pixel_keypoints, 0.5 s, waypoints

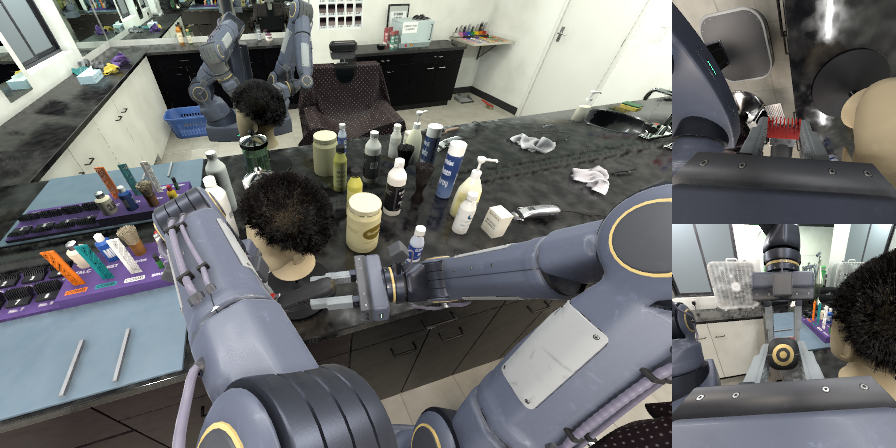R -34 124 512, -99 11 3, -6 -73 69, 35. L -134 149 527, 27 70 67, -5 -68 73, 42. Base. Camera 682, 0 -74 -67

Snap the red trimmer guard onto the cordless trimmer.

R544591500478609525478594479 L404553486439594481436631493 B500500500
